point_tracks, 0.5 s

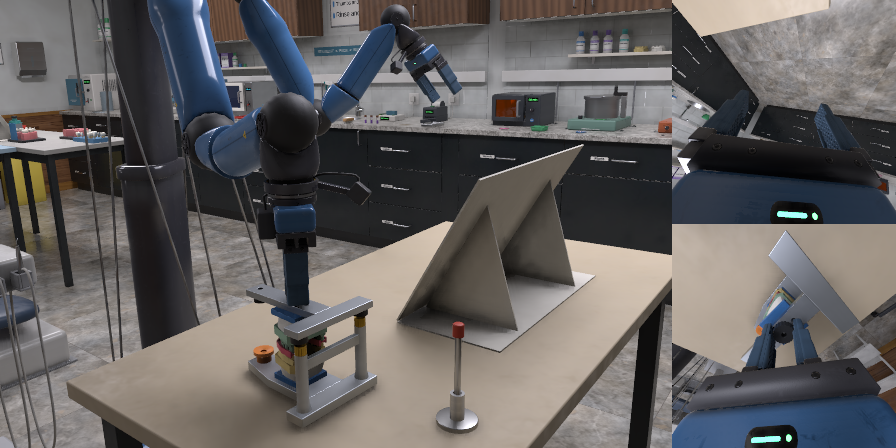R -53 90 831, 3 97 25, 15 24 -96, 28. L 283 -343 1618, 60 77 22, -38 2 93, 94. Base. Camera 439, -4 -97 -25
0: (291.3, 202.5, 0.802)
1: (294.2, 284.1, 0.854)
2: (297.4, 296.3, 0.808)
10: (417.3, 53.2, 1.591)
11: (431.9, 96.2, 1.670)
12: (455.6, 86.5, 1.565)
base: (0.000, 0.000, 0.000)

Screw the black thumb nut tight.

0: (291.1, 205.2, 0.801)
1: (299.2, 290.0, 0.840)
2: (291.5, 295.0, 0.823)
10: (417.6, 53.2, 1.590)
11: (432.2, 96.2, 1.670)
12: (455.9, 86.6, 1.564)
